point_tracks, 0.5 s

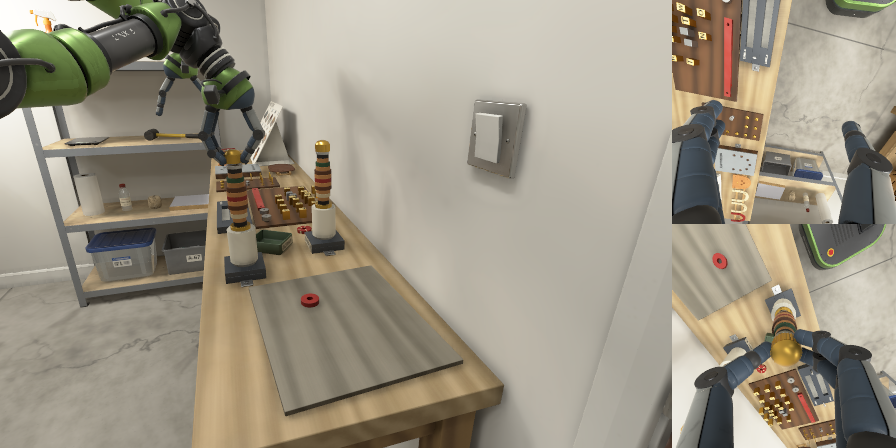R -192 -127 708, -1 93 37, -100 -1 0, 22, tips 0 -20 144, 12 19 146, -12 20 146. L -439 -336 1107, 0 93 36, -92 15 -37, 126, tips 0 75 145, 12 -74 147, -12 -74 147. Base. Camera 383, 0 -93 -36
0: (226.8, 87.6, 0.664)
1: (244.2, 155.4, 0.708)
2: (221.9, 155.2, 0.708)
3: (0.000, -0.020, 0.144)
4: (0.012, 0.019, 0.146)
5: (-0.012, 0.020, 0.146)
10: (179.7, 64.5, 1.064)
11: (158.7, 109.6, 1.079)
12: (211.6, 108.0, 1.134)
13: (0.000, 0.075, 0.145)
14: (0.012, -0.074, 0.147)
15: (-0.012, -0.074, 0.147)
base: (0.000, 0.000, 0.000)

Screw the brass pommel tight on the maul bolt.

0: (226.7, 87.2, 0.663)
1: (237.4, 156.1, 0.698)
2: (230.3, 154.1, 0.716)
3: (0.000, 0.005, 0.132)
4: (0.012, -0.002, 0.138)
5: (-0.012, -0.003, 0.137)
10: (179.9, 64.6, 1.064)
11: (159.0, 109.7, 1.080)
12: (211.9, 108.0, 1.134)
